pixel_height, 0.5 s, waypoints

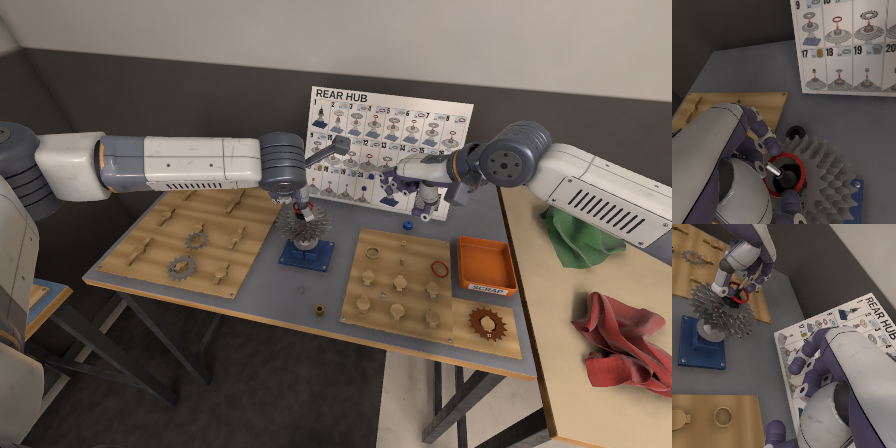R 125 398 445, -15 98 14, -72 -21 66, 30, tips 16 16 107, 16 78 108, 6 43 74, -10 40 66, -22 39 60. L -69 448 491, 20 98 6, 40 -3 -91, 22, tips 16 -21 107, 17 -72 108, 6 -45 64, -10 -43 57, -22 -42 52. Base. Head 13 45. Camera 597, 0 71 70, 100 0 0

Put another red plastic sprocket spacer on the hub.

R400204198500500500501t500500500i500500500m500501499r500500500l501500499 L303210141516501496485t500497499i500504498m500500501r500501501l501501501 B500500500
